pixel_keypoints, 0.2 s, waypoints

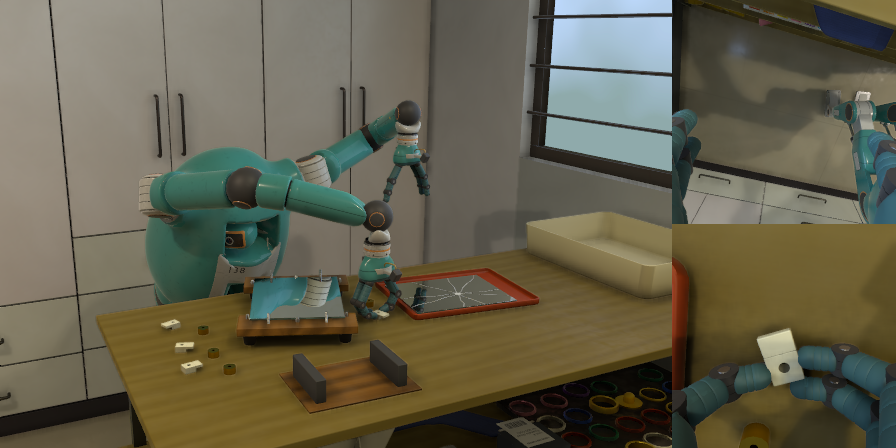R 93 211 1702, 1 97 24, -82 14 -56, 14, tips 0 -17 129, 12 17 131, -12 11 130. L 204 -88 2169, 0 96 26, -79 16 -59, 126, tips 0 75 145, 12 -74 147, -12 -74 147. Base. Camera 640, 0 -97 -26

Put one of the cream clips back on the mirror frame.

R539561500543633499534638501t500500501i500495498m500500499 L569393500550459500586449500 B500500500
